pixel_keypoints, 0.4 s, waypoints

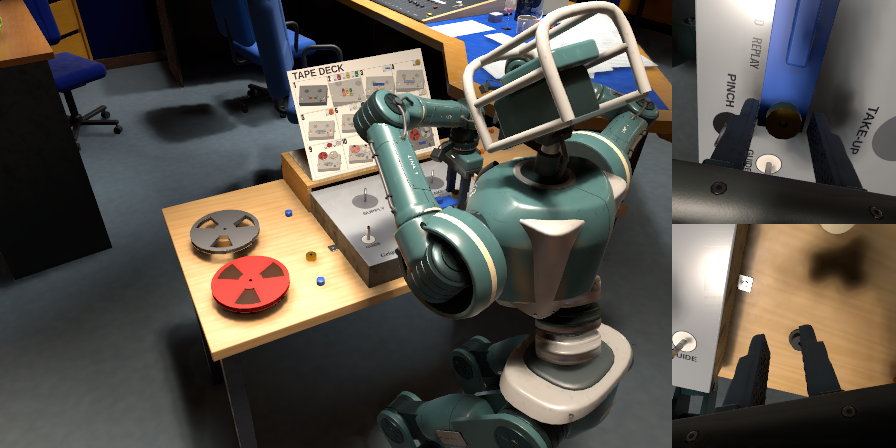R 458 -222 1417, 2 81 58, 57 -49 66, 26. L 302 -80 1301, 2 81 59, -39 -54 75, 42. Base. Camera 838, -2 -81 -59

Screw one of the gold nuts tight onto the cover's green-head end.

R673315500 L624387500616447488621454511 B500500500
